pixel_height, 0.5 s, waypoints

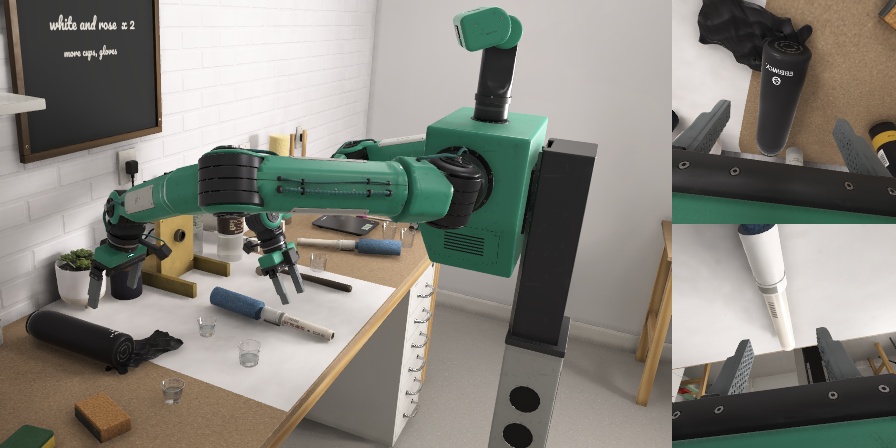R -64 699 1436, 40 90 -18, 42 -1 91, 65. L -438 615 1222, -24 96 10, -41 -1 -91, 106. Base. Camera 796, 2 33 94, 100 -7 0

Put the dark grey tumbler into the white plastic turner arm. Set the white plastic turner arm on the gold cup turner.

R301319033500501500500 L090315102499500501500 B500500500
